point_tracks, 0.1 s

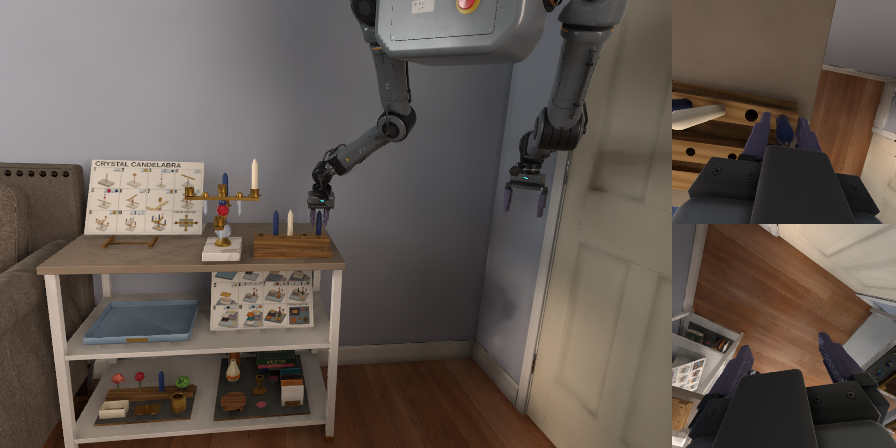R 605 -44 1430, -5 97 24, 77 19 -61, 94. L -65 -8 1675, -10 83 55, 98 0 18, 38. Base. Camera 1225, 5 -97 -24
0: (527.6, 172.4, 1.401)
1: (504.3, 206.4, 1.465)
2: (540.5, 212.4, 1.396)
10: (320.4, 193.4, 1.609)
11: (325.4, 220.9, 1.680)
12: (310.3, 220.8, 1.670)
base: (0.000, 0.000, 0.000)

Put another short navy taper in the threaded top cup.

0: (527.6, 172.4, 1.401)
1: (504.3, 206.4, 1.465)
2: (540.4, 212.4, 1.396)
10: (320.6, 193.5, 1.609)
11: (322.5, 220.9, 1.678)
12: (313.5, 220.9, 1.672)
